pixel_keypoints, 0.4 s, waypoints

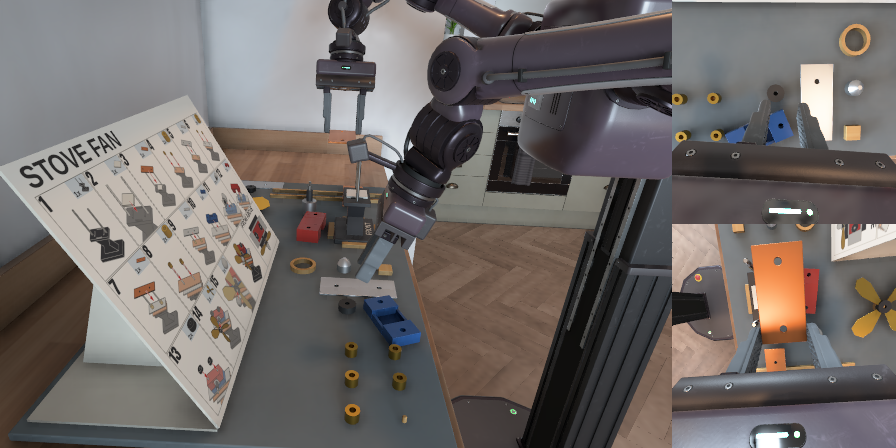R 13 -188 834, -5 99 14, -100 -5 0, 50. L 43 58 603, -43 80 43, 13 -41 90, 30. Base. Camera 381, 5 -91 -40

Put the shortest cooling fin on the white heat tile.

R510258492523355491491353491 L576535337523625358518663346 B500500500
